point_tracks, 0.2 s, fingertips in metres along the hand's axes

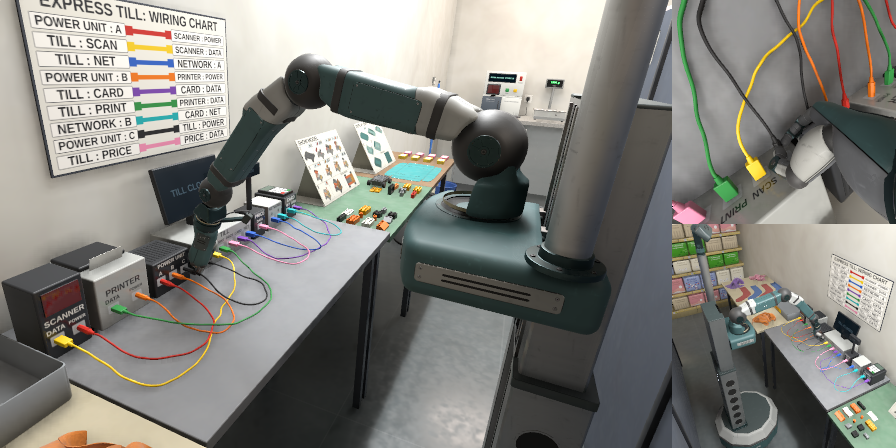R -349 99 1105, -23 35 91, -32 85 -41, 0, tips 21 36 108, 18 57 110, 6 45 62. Base. Camera 1343, 5 -93 -36
0: (201.5, 246.8, 0.996)
1: (206.3, 256.8, 1.109)
2: (203.0, 263.4, 1.101)
3 thumb: (0.021, 0.036, 0.108)
4 index: (0.018, 0.057, 0.110)
5 middle: (0.006, 0.045, 0.062)
base: (0.000, 0.000, 0.000)

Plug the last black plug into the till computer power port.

0: (200.3, 244.7, 0.996)
1: (205.0, 254.8, 1.109)
2: (201.6, 261.4, 1.101)
3 thumb: (0.023, 0.067, 0.082)
4 index: (0.026, 0.027, 0.083)
5 middle: (0.006, 0.045, 0.063)
